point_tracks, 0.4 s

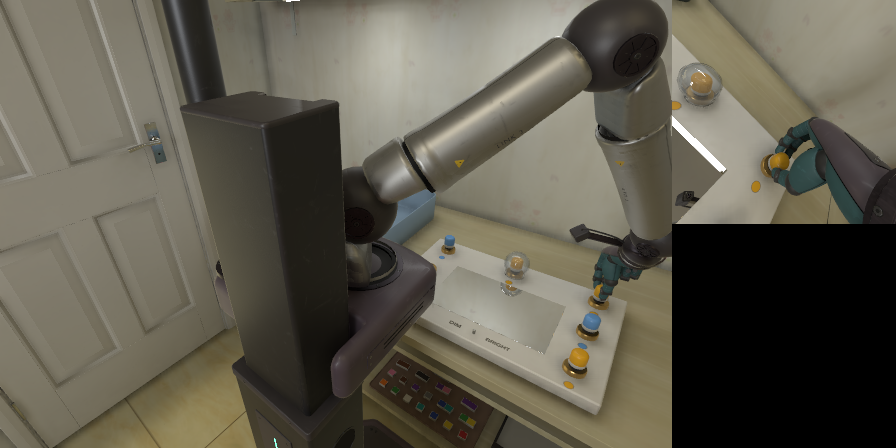R 574 140 771, 6 87 49, 47 -46 75, 17, tips 15 29 124, 24 61 125, 6 62 125, -10 42 57, -22 41 51. Base. Camera 606, -5 -87 -49
0: (620.9, 241.1, 0.712)
1: (602.9, 293.4, 0.757)
2: (601.4, 283.1, 0.785)
3: (0.015, 0.029, 0.124)
4: (0.024, 0.061, 0.125)
5: (0.006, 0.062, 0.125)
6: (-0.010, 0.042, 0.057)
7: (-0.022, 0.041, 0.051)
base: (0.000, 0.000, 0.000)

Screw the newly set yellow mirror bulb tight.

0: (620.4, 241.1, 0.714)
1: (599.8, 290.5, 0.766)
2: (603.4, 285.7, 0.779)
3: (0.018, 0.056, 0.114)
4: (0.022, 0.050, 0.121)
5: (0.006, 0.052, 0.120)
6: (-0.010, 0.043, 0.055)
7: (-0.021, 0.041, 0.051)
